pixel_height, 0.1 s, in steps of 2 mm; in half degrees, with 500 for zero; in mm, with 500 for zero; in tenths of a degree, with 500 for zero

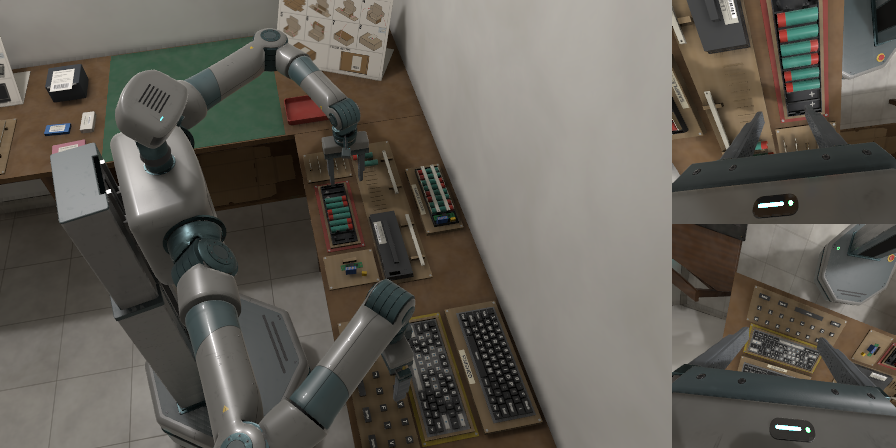R 59 1141 486, 0 100 0, -38 0 93, 128. L -18 1332 1173, 0 100 0, -98 0 -18, 76. Base. Camera 2191, -3 80 60, 100 4 0

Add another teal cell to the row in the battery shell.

R384364525500500500500 L357164430500500500500 B500500500
